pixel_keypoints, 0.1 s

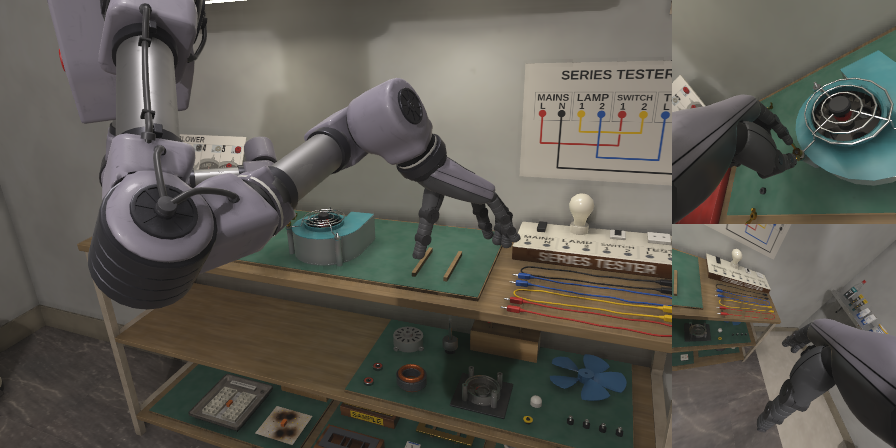R 170 26 771, 8 92 38, 94 -20 28, 96, tips 15 -12 123, 26 105 124, 5 106 125, -16 106 122, -40 102 103. L -137 -27 1494, 8 92 37, -15 38 -91, 5, tips 15 -32 125, 22 -60 126, 5 -43 74, -11 -40 66, -27 -38 60. Base. Camera 667, -8 -92 -38

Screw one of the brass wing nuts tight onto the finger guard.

R620403500582538500654513500t500500500i500500500m500500500r500500500l500500500 L445427501451492500448487504t500500500i500500500m500500500r500500500l500500500 B500500500
